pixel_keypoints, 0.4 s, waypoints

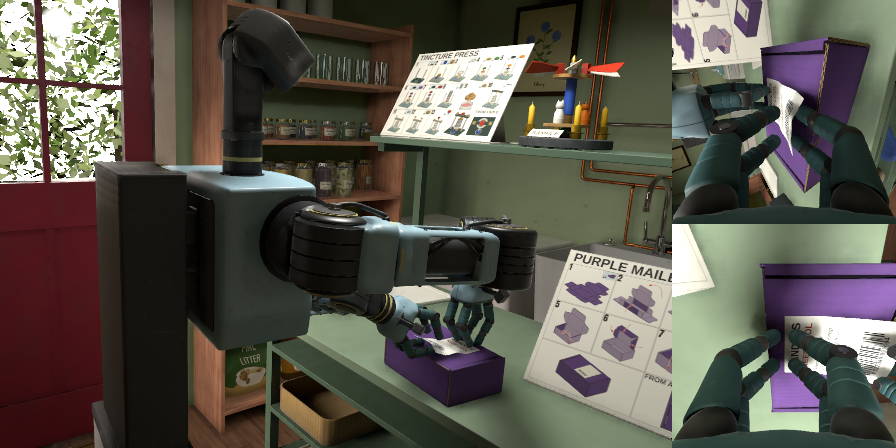R 275 235 1134, -4 98 18, -86 6 -50, 7, tips 19 -11 131, 19 12 131, -19 12 131, -19 -12 131. L 183 224 1078, 70 48 53, -50 86 -12, 14, tips 19 19 131, 19 -12 130, -19 -11 130, -19 15 131. Base. Camera 518, 4 -98 -18

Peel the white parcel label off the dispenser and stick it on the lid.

R636587500637668502624671499t500495502i500499500m500500500r500495502 L547631493584676494590658493t500500500i500501499m500498500r500501500 B500500500
